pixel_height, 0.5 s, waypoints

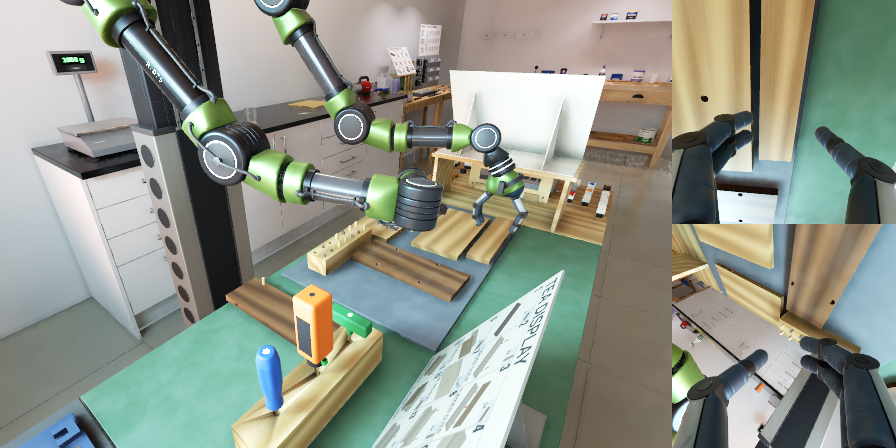R 124 348 738, -15 68 71, -38 63 -68, 35, tips 0 -26 145, 12 25 147, -12 25 147. L 435 449 859, 0 100 0, 79 0 -61, 68, tips 0 43 146, 12 -42 147, -12 -42 146. Base. Camera 534, -1 46 89, 100 1 0

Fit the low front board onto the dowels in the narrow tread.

R391209186500500500501t500499500i500500500m500500500 L492239033500500500501t500501500i500499500m500500500 B500500500
